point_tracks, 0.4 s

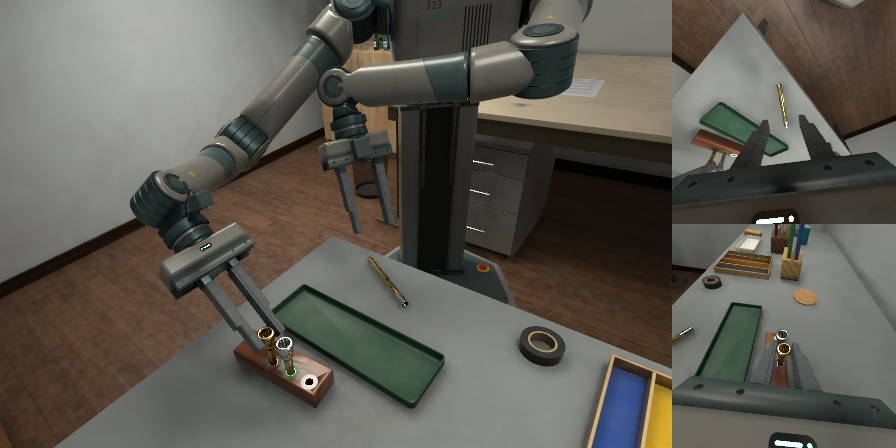R -100 159 567, 64 76 -14, -67 45 -59, 26. L 71 -3 763, 25 96 9, 93 -26 26, 55. Camera 523, -9 -84 -54
0: (215.3, 269.4, 0.584)
1: (277.3, 324.6, 0.581)
2: (252.3, 344.5, 0.554)
10: (356.9, 160.7, 0.752)
11: (389.3, 216.7, 0.773)
12: (354.0, 226.8, 0.754)

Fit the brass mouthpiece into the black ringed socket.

0: (214.3, 269.0, 0.581)
1: (270.1, 329.7, 0.572)
2: (259.0, 338.6, 0.559)
10: (356.5, 161.6, 0.751)
11: (389.0, 217.6, 0.772)
12: (353.7, 227.9, 0.753)
